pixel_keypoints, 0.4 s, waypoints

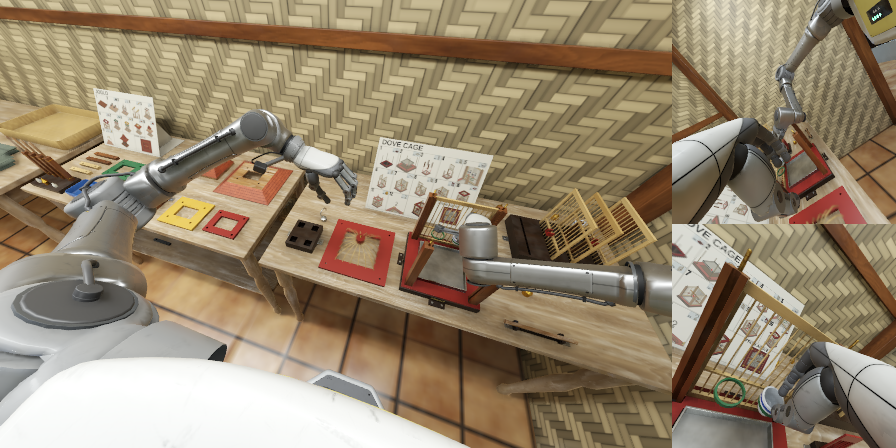R 415 40 736, 17 46 87, 60 -75 28, 5, tips 16 35 134, 17 66 135, 7 47 80, -11 43 71. L 2 -65 583, 33 68 66, -90 2 44, 44, tips 14 -20 134, 25 -81 136, 6 -81 135, -11 -82 131. Base. Camera 734, 0 -64 -77

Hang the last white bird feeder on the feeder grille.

R669444334647485360649480358t500500500i500500500m500500499r500500500 L482402499488463502512460496t500499500i500500500m500500500r500499500 B500500500
